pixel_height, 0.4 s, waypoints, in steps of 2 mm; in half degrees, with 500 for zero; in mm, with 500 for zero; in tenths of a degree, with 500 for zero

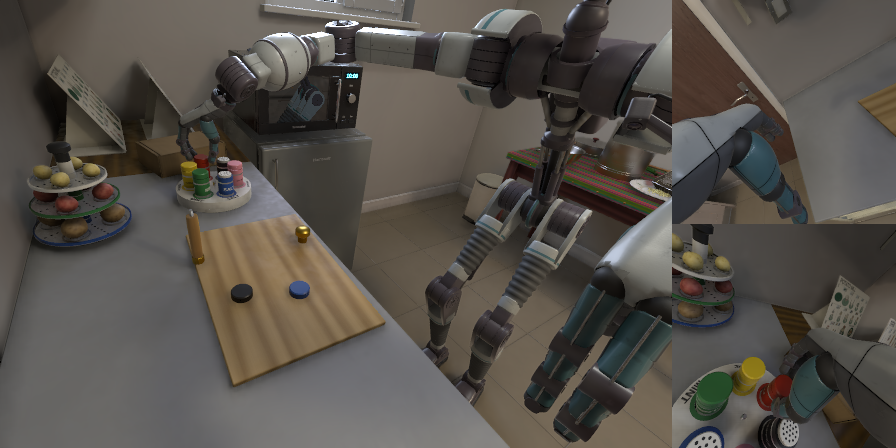R -362 383 931, 0 100 0, -98 0 20, 45, tips 21 27 153, 30 92 154, 6 91 154. L 246 232 185, 0 100 0, 79 0 62, 119, tips 22 14 152, 30 -130 154, 6 -130 154. Base. Camera 1311, 5 53 85, 100 -10 0

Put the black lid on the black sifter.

R200151469500500500509t500494500i500503500m500503500 L585355539 B500500500
